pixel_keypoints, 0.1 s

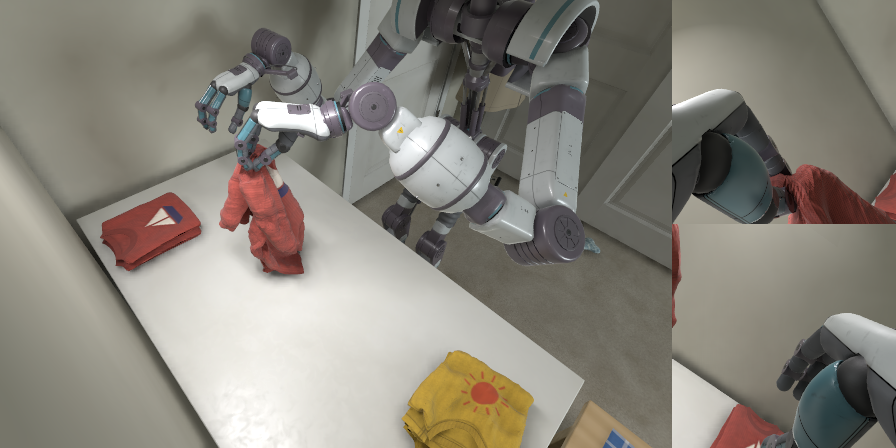R -301 -261 959, -36 85 38, -54 14 -83, 51, tips 21 22 153, 30 93 154, 6 94 155. L -165 -129 712, -61 60 52, 78 32 54, 0, tips 19 -45 154, 26 -64 155, 7 -61 153. Base. Camera 841, 5 -68 -73

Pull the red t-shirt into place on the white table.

R405289506405358509382355502t500500500i500500500m500501500 L447323439414395444404388443t506470489i503522491m500506497 B500500500
